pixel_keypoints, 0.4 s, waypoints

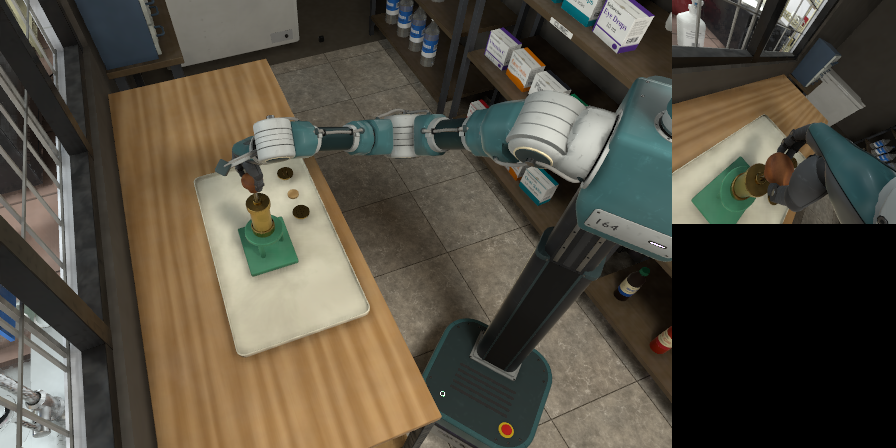R -191 -103 1060, -2 58 82, -59 -67 45, 42, tips 15 18 124, 24 75 125, 6 75 125, -10 43 56, -22 42 51. Base. Camera 1861, -1 -59 -81

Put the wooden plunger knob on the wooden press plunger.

R408374500423446499408417502t500496500i500504500m500504500r500500500l500500500 B500500500
